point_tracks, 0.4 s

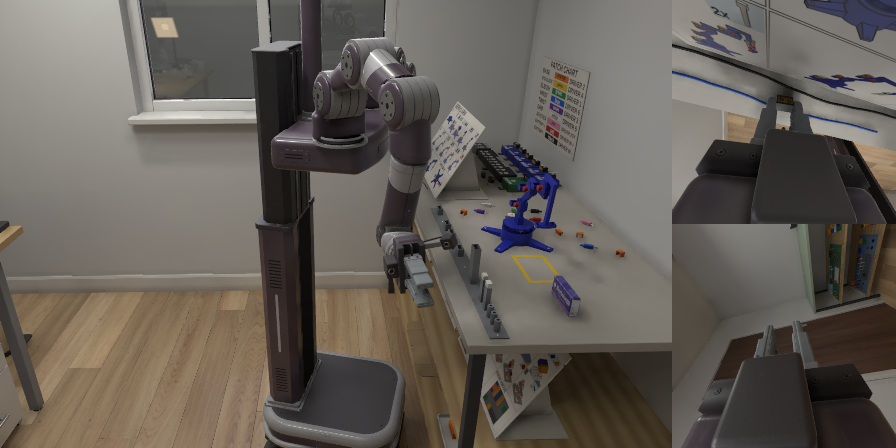R 146 113 882, 12 42 -90, 9 90 43, 26. L 311 -233 2157, 0 91 42, 13 42 -90, 23. Base. Camera 725, -1 -91 -42
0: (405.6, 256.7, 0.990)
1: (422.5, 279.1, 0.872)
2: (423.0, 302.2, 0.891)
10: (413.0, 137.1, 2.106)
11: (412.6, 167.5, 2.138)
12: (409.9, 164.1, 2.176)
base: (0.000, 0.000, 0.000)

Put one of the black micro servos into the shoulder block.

0: (405.7, 256.6, 0.990)
1: (422.5, 279.0, 0.872)
2: (423.0, 302.1, 0.891)
10: (413.2, 133.0, 2.098)
11: (412.4, 163.2, 2.134)
12: (410.3, 160.6, 2.164)
